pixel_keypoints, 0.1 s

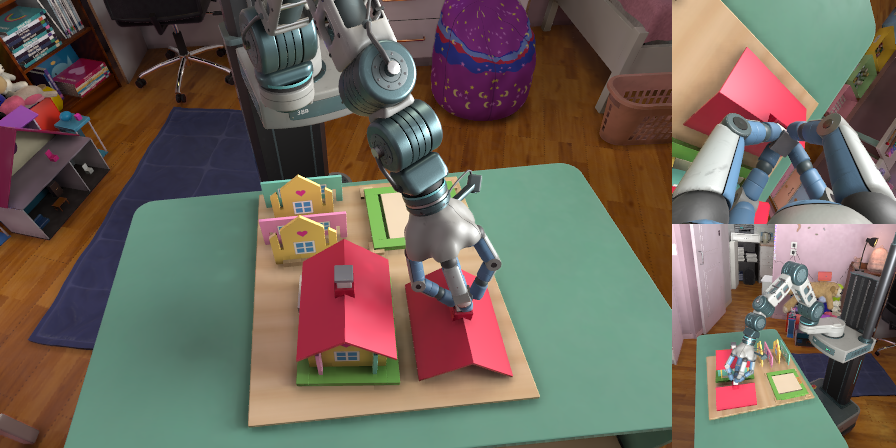R 188 104 639, 40 82 42, -8 49 -87, 17, tips 0 -17 155, 18 0 156, 0 19 157, -18 0 156. Camera 683, -5 -64 -77

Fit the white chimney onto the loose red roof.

R606510491624597492626612513t500523486i460502468m501458465r538502471
